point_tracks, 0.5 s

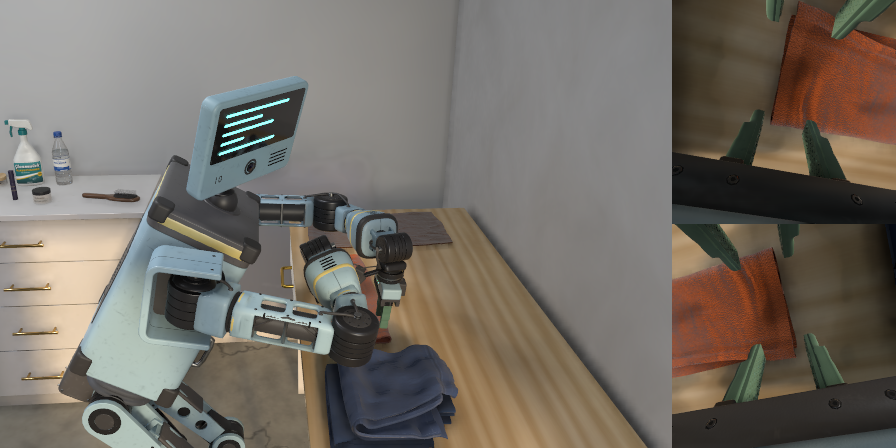R 17 243 1700, 30 84 46, 10 45 -89, 43. L 118 240 1713, -11 88 47, -11 -48 87, 43. Base. Camera 1772, 1 -92 -38
0: (327.6, 280.8, 1.645)
1: (340.4, 311.1, 1.728)
2: (343.2, 325.6, 1.672)
10: (387.7, 277.1, 1.657)
11: (379.0, 309.1, 1.740)
12: (383.0, 323.8, 1.685)
base: (0.000, 0.000, 0.000)

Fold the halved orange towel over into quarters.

0: (327.3, 289.8, 1.655)
1: (340.1, 319.4, 1.739)
2: (342.8, 334.1, 1.683)
10: (387.1, 286.1, 1.667)
11: (378.4, 317.5, 1.750)
12: (382.4, 332.3, 1.696)
